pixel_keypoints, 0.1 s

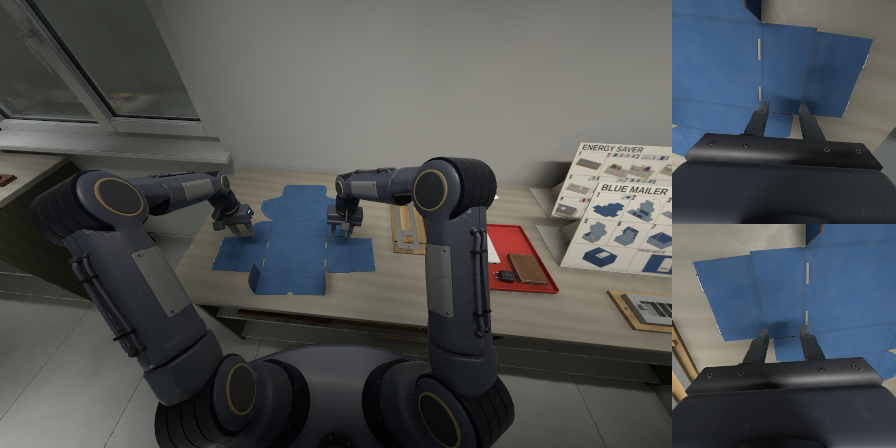R 18 34 790, -10 64 76, -99 -7 -8, 44. L -320 32 791, 10 64 76, -99 6 8, 43. Base. Head 0 50. Camera 1513, 0 -64 -77

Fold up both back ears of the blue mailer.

R509468566513502558496501560 L401467566406502557422500559 B500500500 E500500
